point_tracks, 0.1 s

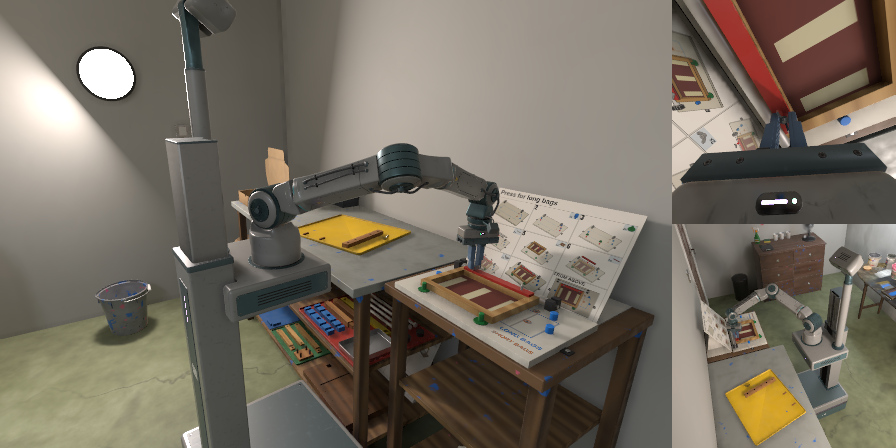R 425 123 1147, 1 96 29, -99 5 -14, 12. Base. Camera 522, -1 -96 -29
0: (477.8, 226.0, 1.112)
1: (478.5, 262.9, 1.149)
2: (468.7, 263.6, 1.145)
base: (0.000, 0.000, 0.000)

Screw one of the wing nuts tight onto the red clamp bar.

0: (477.5, 226.2, 1.113)
1: (476.8, 264.0, 1.145)
2: (469.9, 263.1, 1.152)
